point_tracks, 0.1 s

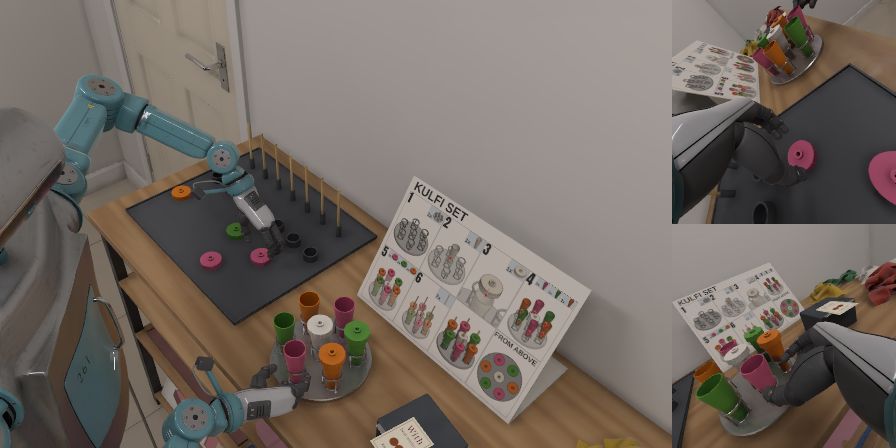R -87 274 1183, 23 -25 94, 97 18 -19, 30, tips 16 16 124, 15 77 125, 6 44 74. L -174 49 1484, 0 74 67, -78 -42 46, 59, tips 15 -9 124, 21 -84 125, 4 -84 126. Base. Camera 1083, 1 -74 -67
0: (265.6, 406.8, 1.070)
1: (274.6, 369.6, 1.187)
2: (300.3, 375.7, 1.178)
3: (0.016, 0.016, 0.124)
4: (0.015, 0.077, 0.125)
5: (0.006, 0.044, 0.074)
10: (255.0, 204.5, 1.404)
11: (246.7, 236.9, 1.503)
12: (271.8, 251.9, 1.466)
13: (0.015, -0.009, 0.124)
14: (0.021, -0.084, 0.125)
15: (0.004, -0.084, 0.126)
base: (0.000, 0.000, 0.000)

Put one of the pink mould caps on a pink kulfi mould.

0: (265.6, 406.8, 1.070)
1: (274.6, 369.7, 1.187)
2: (300.2, 375.7, 1.178)
4: (0.016, 0.078, 0.125)
5: (0.006, 0.044, 0.073)
10: (254.7, 205.9, 1.407)
11: (246.4, 238.1, 1.505)
12: (271.6, 253.2, 1.469)
13: (0.015, -0.010, 0.124)
